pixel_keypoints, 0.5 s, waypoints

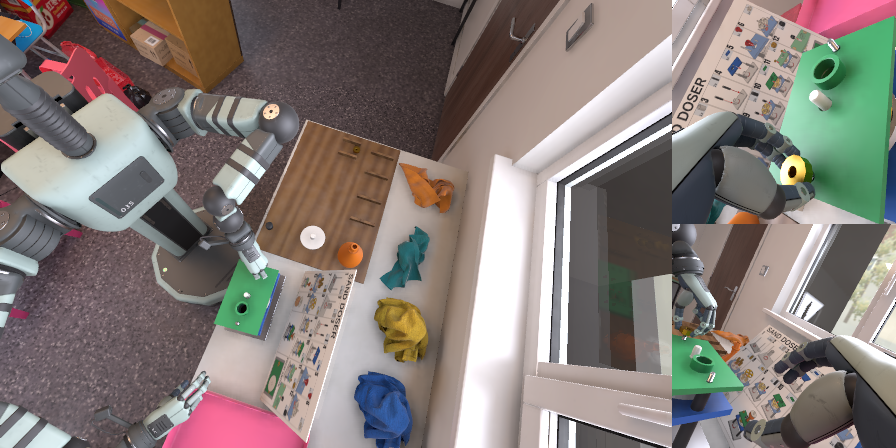R -333 369 711, 20 -29 93, 86 -40 -31, 50, tips 13 8 105, 20 71 105, 5 71 105, -8 34 55. L -232 128 877, -11 34 93, -60 -77 21, 22, tips 13 -21 104, 20 -55 105, 5 -56 105, -8 -36 46. Base. Camera 1829, 10 -35 -93

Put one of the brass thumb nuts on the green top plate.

R319803499347739501370726499t500500500i500500500m500500500r500500500 L413551512417560509422571512t502480493i498511497m499509496r500500500 B500500500
